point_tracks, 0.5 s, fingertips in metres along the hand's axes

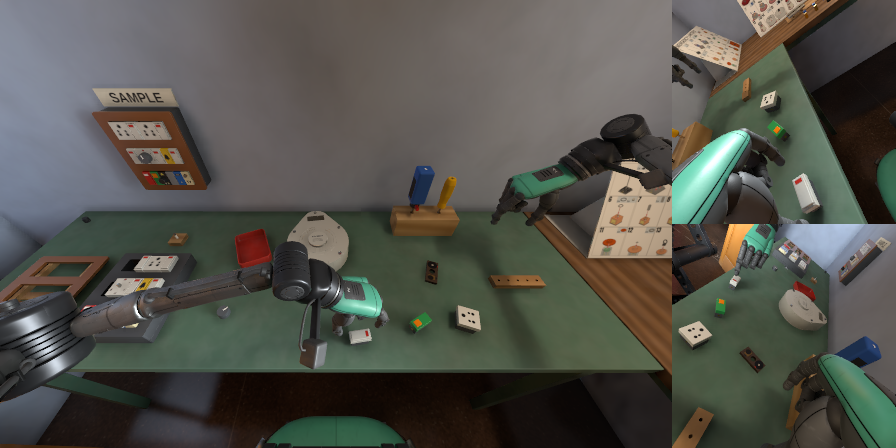R 421 -8 533, 2 73 68, -100 -5 8, 43, tips 15 7 125, 15 87 125, 7 44 74, -10 40 66, -22 39 59. L 46 203 444, 1 73 68, -99 12 -12, 44, tips 15 -6 125, 15 -86 125, 6 -44 74, -10 -40 66, -21 -39 60. Base. Head 0 38. Camera 537, 0 -72 -70
0: (543.1, 175.4, 0.451)
1: (526.1, 220.1, 0.531)
2: (498.0, 218.9, 0.535)
3 thumb: (0.015, 0.007, 0.125)
4 index: (0.015, 0.087, 0.125)
5 middle: (0.007, 0.044, 0.074)
6 ring: (-0.010, 0.040, 0.066)
7 little: (-0.022, 0.039, 0.059)
10: (362.8, 294.7, 0.362)
11: (342.4, 328.5, 0.440)
12: (373.8, 322.9, 0.447)
13 thumb: (0.015, -0.006, 0.125)
14 index: (0.015, -0.086, 0.125)
15 middle: (0.006, -0.044, 0.074)
16 ring: (-0.010, -0.040, 0.066)
17 little: (-0.021, -0.039, 0.060)
base: (0.000, 0.000, 0.000)
head: (0.001, 0.662)

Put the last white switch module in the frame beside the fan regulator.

0: (543.0, 175.4, 0.451)
1: (526.0, 220.2, 0.531)
2: (497.9, 218.9, 0.536)
5 middle: (0.007, 0.044, 0.073)
6 ring: (-0.010, 0.041, 0.065)
7 little: (-0.021, 0.039, 0.059)
10: (363.2, 300.4, 0.376)
11: (343.9, 331.2, 0.456)
12: (372.6, 326.6, 0.462)
13 thumb: (0.015, -0.008, 0.124)
14 index: (0.015, -0.081, 0.125)
17 little: (-0.021, -0.039, 0.059)
